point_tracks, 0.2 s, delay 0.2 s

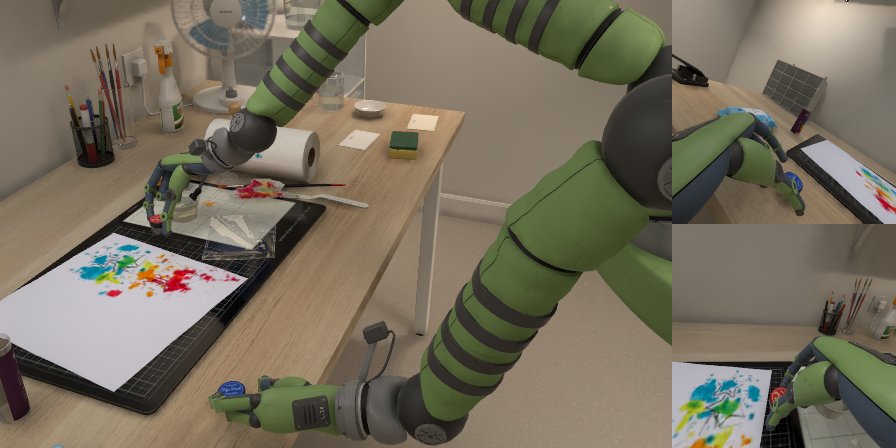R -315 -6 1203, -40 89 23, -73 -46 50, 21, tips 16 16 147, 15 67 144, 6 37 67. L -115 210 847, -59 6 81, 80 -12 59, 32, tips 16 -7 146, 15 -74 144, 7 -34 80. Camera 646, 1 -87 -50
0: (183.2, 158.8, 1.176)
1: (166.7, 224.7, 1.193)
2: (153.0, 214.3, 1.214)
3: (0.016, 0.016, 0.147)
4: (0.015, 0.067, 0.144)
5: (0.006, 0.037, 0.067)
10: (295.2, 404.3, 0.750)
11: (262.0, 384.1, 0.862)
12: (225.7, 394.9, 0.831)
13: (0.016, -0.007, 0.146)
14: (0.015, -0.074, 0.144)
15: (0.007, -0.034, 0.080)

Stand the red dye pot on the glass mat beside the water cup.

0: (185.1, 167.1, 1.194)
1: (166.3, 230.0, 1.215)
2: (157.7, 223.4, 1.228)
3: (0.015, 0.023, 0.148)
4: (0.016, 0.059, 0.141)
5: (0.007, 0.037, 0.066)
10: (295.6, 404.6, 0.750)
11: (262.2, 384.2, 0.862)
12: (226.2, 395.0, 0.831)
13: (0.014, -0.007, 0.146)
15: (0.007, -0.033, 0.081)
